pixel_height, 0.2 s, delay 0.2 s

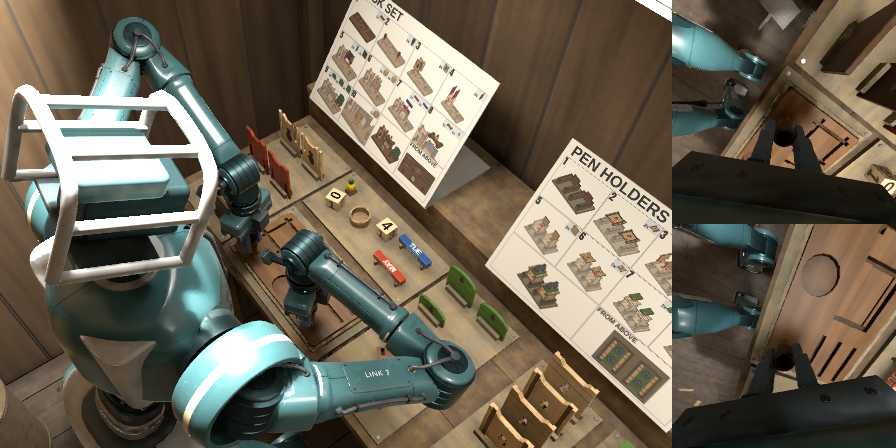R -59 1135 634, 0 100 0, 32 0 95, 24. L -183 1134 804, 0 100 -2, 51 2 86, 24. Base. Camera 1191, 0 80 60, 100 1 0

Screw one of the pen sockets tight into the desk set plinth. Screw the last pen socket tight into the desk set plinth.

R308312056500489500515 L250241057500489500515 B500500500
